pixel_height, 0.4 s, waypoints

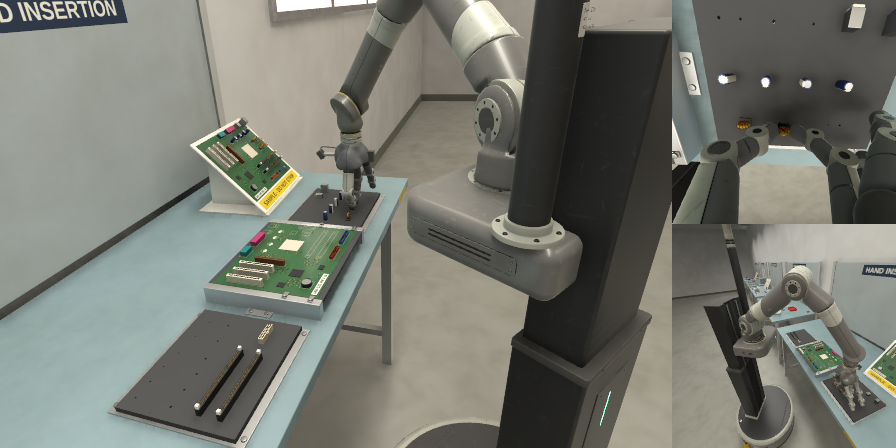R 23 523 1199, 0 100 0, 31 0 95, 14, tips 0 -20 176, 30 114 166, 0 18 178, -30 113 166. Base. Camera 575, -3 45 89, 100 6 0

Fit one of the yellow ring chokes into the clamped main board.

R342195084500500500486t500505498i500490506m500492497r500487508 B500500500
